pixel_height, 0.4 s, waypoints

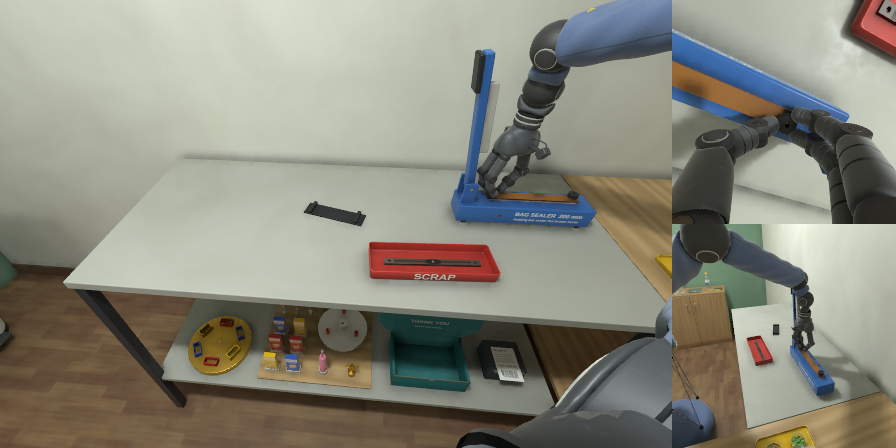R 442 491 724, -5 100 1, -96 -4 -28, 14, tips 0 -18 176, 15 19 178, -15 18 178. Camera 591, 0 65 76, 100 0 0

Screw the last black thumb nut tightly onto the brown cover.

R496186101494593502486t500510496i500493497m500494498
